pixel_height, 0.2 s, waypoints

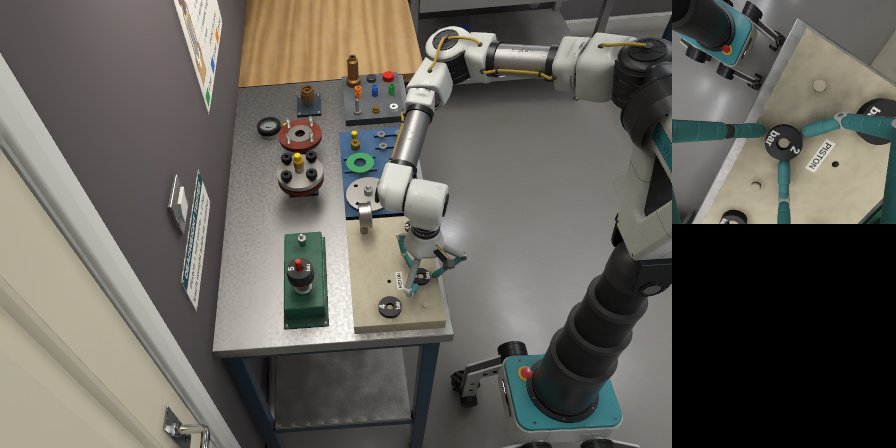R 128 1131 727, 0 100 0, -100 0 -4, 48, tips 0 -31 168, 26 16 168, -26 15 168. Base. Camera 1145, -5 78 63, 100 6 0

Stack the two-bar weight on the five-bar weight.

R419282012500500500500t500500500i500500500m500500500 B500500500
